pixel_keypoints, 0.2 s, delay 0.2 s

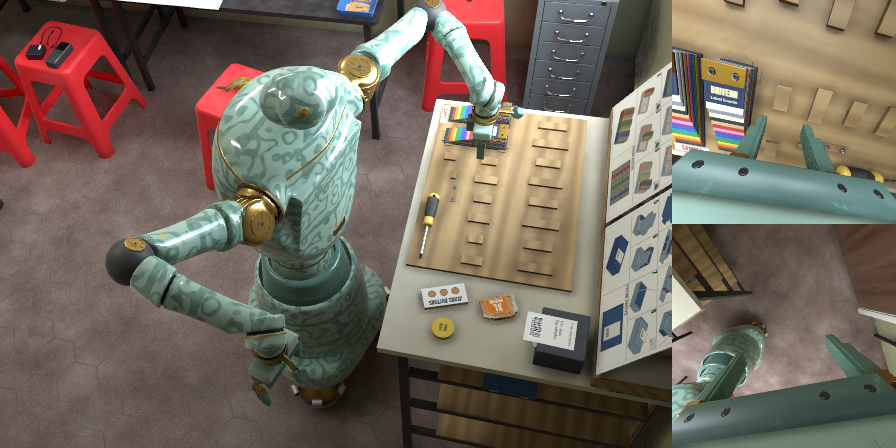R -113 320 1595, 9 57 82, -51 73 -45, 110. L 402 -211 2088, 10 57 82, -25 81 -53, 47. Base. Camera 1701, -9 -57 -82

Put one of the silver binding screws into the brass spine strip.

R436689500 L625377489621430492624411487 B500500500
